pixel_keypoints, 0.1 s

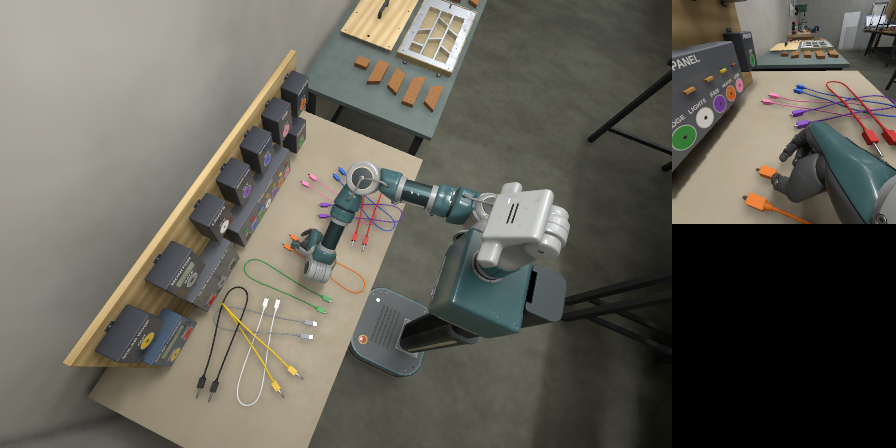R -128 52 1242, -60 -2 80, 53 -76 38, 10, tips 15 29 124, 15 64 126, 6 43 75, -10 40 67, -21 39 60. Base. Camera 1211, 9 -39 -91

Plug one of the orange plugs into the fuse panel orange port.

R478522515459521516463516512t500500500i499500499m500501500r500501500l499500500
